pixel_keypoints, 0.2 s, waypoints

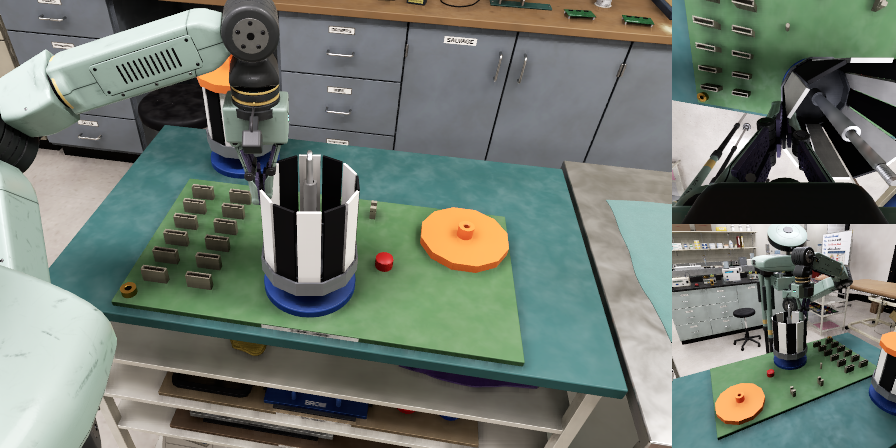R -112 -55 791, -4 75 66, 100 1 4, 3. Base. Camera 693, 3 -76 -65

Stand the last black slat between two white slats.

R421342502420446502433446502
